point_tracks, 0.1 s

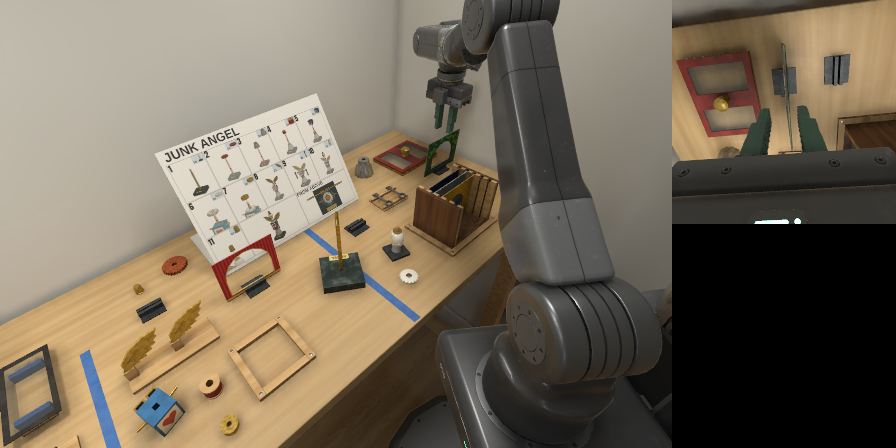R 301 -273 987, 7 75 66, 62 48 -62, 28. Base. Camera 1454, -7 -75 -65
0: (449.2, 81.4, 0.908)
1: (436.2, 122.3, 1.002)
2: (450.3, 127.7, 0.972)
base: (0.000, 0.000, 0.000)

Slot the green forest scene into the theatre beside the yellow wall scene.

0: (447.8, 91.4, 0.925)
1: (436.0, 131.2, 1.017)
2: (448.1, 136.0, 0.991)
